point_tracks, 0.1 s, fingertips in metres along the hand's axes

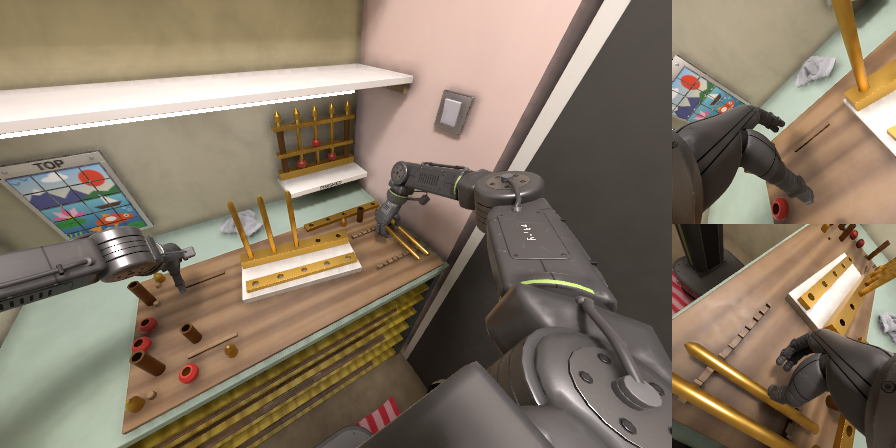R 186 23 756, 32 61 72, -84 54 -8, 27, tips 12 19 104, 20 59 105, 5 59 105, -9 34 56, -18 33 50. L -369 116 536, 0 75 67, 46 59 -66, 81, tips 13 11 103, 20 -89 104, 5 -90 105, -8 -34 56, -18 -33 50. Base. Camera 590, 0 -74 -67
0: (384.1, 206.2, 0.670)
1: (395.7, 226.1, 0.758)
2: (384.2, 233.7, 0.754)
3 thumb: (0.012, 0.019, 0.104)
4 index: (0.020, 0.059, 0.105)
5 middle: (0.005, 0.059, 0.105)
6 ring: (-0.009, 0.034, 0.056)
7 little: (-0.018, 0.033, 0.050)
10: (154.0, 236.2, 0.456)
11: (181.1, 288.1, 0.503)
12: (180.8, 257.1, 0.569)
13 thumb: (0.013, 0.011, 0.103)
14 index: (0.020, -0.089, 0.104)
15 middle: (0.005, -0.090, 0.105)
16 ring: (-0.008, -0.034, 0.056)
17 little: (-0.018, -0.033, 0.050)
base: (0.000, 0.000, 0.000)

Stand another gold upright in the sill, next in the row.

0: (387.2, 208.5, 0.680)
1: (398.6, 225.9, 0.772)
2: (387.6, 233.9, 0.769)
3 thumb: (0.012, 0.020, 0.104)
10: (153.9, 236.2, 0.456)
11: (181.1, 288.1, 0.503)
12: (180.7, 257.1, 0.569)
13 thumb: (0.013, 0.010, 0.103)
17 little: (-0.018, -0.033, 0.051)
